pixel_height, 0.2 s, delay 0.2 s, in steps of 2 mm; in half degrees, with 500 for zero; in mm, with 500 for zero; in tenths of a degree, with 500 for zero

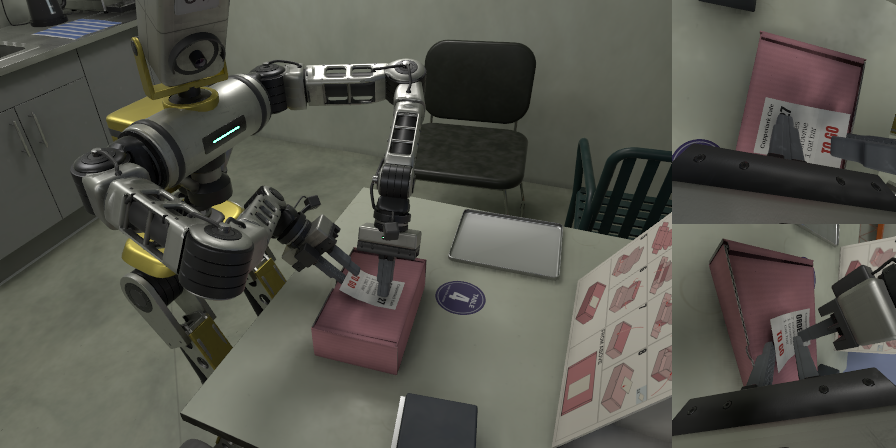R -15 662 770, 69 71 -13, 70 -71 -14, 26. L 53 681 741, -14 90 -40, -94 0 34, 0. Base. Camera 1521, -3 58 82, 100 6 0

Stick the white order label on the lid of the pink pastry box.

R343271430500500501500 L383290418500500500500 B500500500
